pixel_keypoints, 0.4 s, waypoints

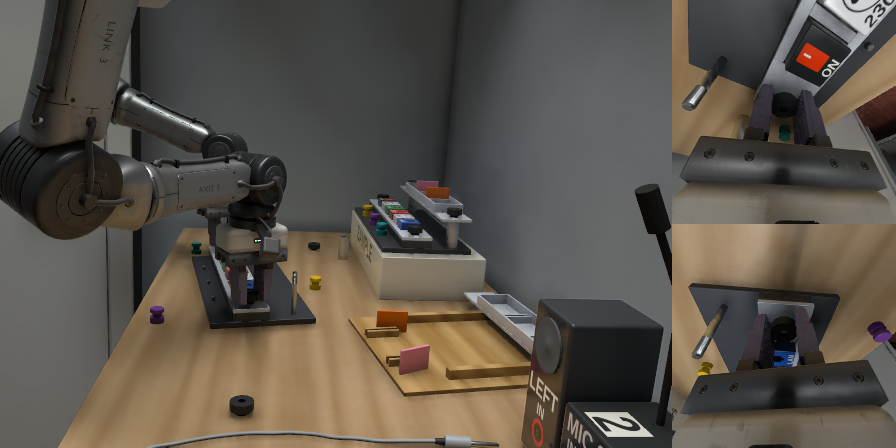R -129 102 973, -6 98 21, -85 6 -52, 25. L -221 30 1279, -5 98 21, -83 7 -55, 25. Camera 362, 6 -98 -21

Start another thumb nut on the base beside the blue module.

R416485500420600492408602508 L389432499382522504392521494
